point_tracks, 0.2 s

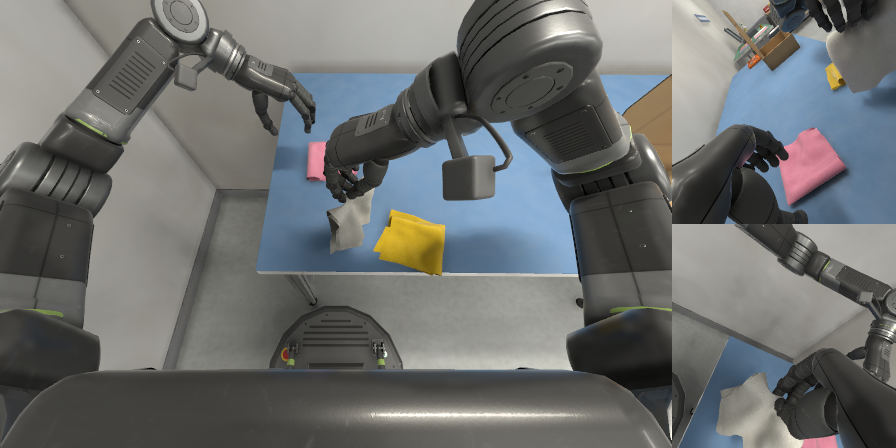R 25 -46 339, 1 45 89, -96 -23 12, 0, tips 16 49 120, 23 60 126, 4 54 123, -12 51 122, -27 53 109. L -100 -210 488, 15 45 88, -99 6 13, 60, tips 15 -9 124, 21 -84 125, 4 -84 125, -13 -85 122, -27 -87 109. Base. Head 0 54. Camera 1249, 0 -45 -89
0: (358.0, 126.5, 0.232)
1: (357.7, 193.9, 0.338)
2: (344.8, 191.0, 0.340)
3: (0.016, 0.049, 0.120)
4: (0.023, 0.060, 0.126)
5: (0.004, 0.054, 0.123)
6: (-0.012, 0.051, 0.122)
7: (-0.027, 0.053, 0.109)
10: (266.1, 68.7, 0.382)
11: (271.8, 129.0, 0.493)
12: (307.1, 124.5, 0.482)
13: (0.015, -0.009, 0.124)
14: (0.021, -0.084, 0.125)
15: (0.004, -0.084, 0.125)
16: (-0.013, -0.085, 0.122)
17: (-0.027, -0.087, 0.109)
base: (0.000, 0.000, 0.000)
head: (0.000, 0.948)

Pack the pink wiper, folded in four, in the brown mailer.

0: (366.0, 122.0, 0.232)
1: (362.7, 190.9, 0.338)
2: (349.5, 188.1, 0.340)
3: (0.020, 0.078, 0.102)
4: (0.019, 0.034, 0.114)
5: (0.005, 0.046, 0.119)
10: (269.2, 71.5, 0.385)
11: (275.8, 130.5, 0.496)
12: (306.6, 126.9, 0.487)
13: (0.015, -0.016, 0.124)
14: (0.021, -0.077, 0.125)
15: (0.004, -0.077, 0.125)
16: (-0.013, -0.078, 0.122)
17: (-0.027, -0.081, 0.109)
head: (0.000, 0.946)
